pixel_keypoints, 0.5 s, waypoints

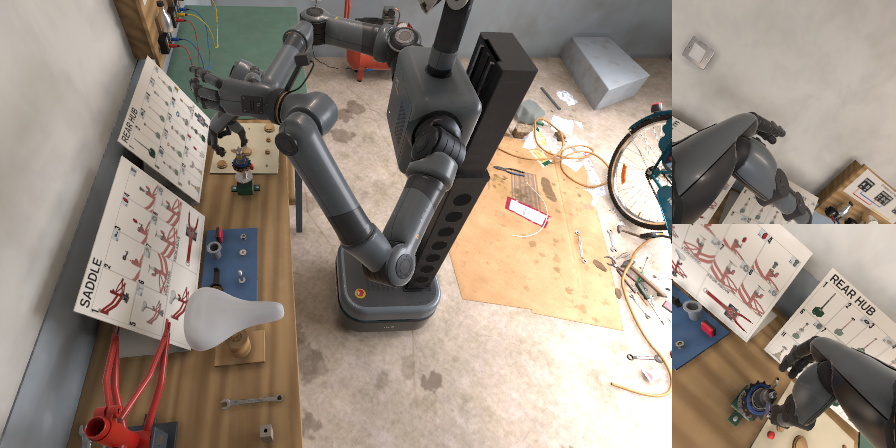R -308 -229 1133, 13 61 78, -97 26 -3, 50, tips 14 16 123, 27 82 125, 6 82 125, -13 41 67. L -219 -299 757, -45 -62 64, 89 -26 38, 96, tips 17 13 122, 29 -106 123, 6 -107 125, -18 -107 121. Base. Camera 1754, 7 -61 -79

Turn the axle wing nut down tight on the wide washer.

R373347478403391480376401479t504492501i500500500m500500500r500500500 L408312499
